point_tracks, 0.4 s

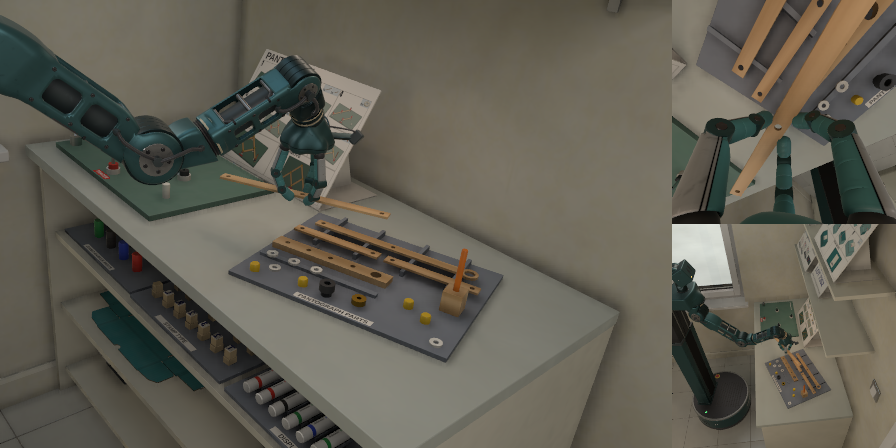R -65 -57 1244, -11 89 44, -38 37 -85, 27, tips 0 -24 153, 17 10 152, -19 11 152. Base. Camera 1393, 12 -90 -43
0: (307.0, 132.8, 1.192)
1: (306.2, 188.9, 1.264)
2: (295.7, 197.1, 1.224)
3: (0.000, -0.024, 0.153)
4: (0.017, 0.010, 0.152)
5: (-0.019, 0.011, 0.152)
base: (0.000, 0.000, 0.000)

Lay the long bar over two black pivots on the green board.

0: (308.6, 133.8, 1.195)
1: (305.7, 191.1, 1.261)
2: (298.5, 196.6, 1.233)
3: (0.000, -0.017, 0.151)
4: (0.014, 0.006, 0.151)
5: (-0.018, 0.007, 0.151)
base: (-0.006, 0.000, 0.031)
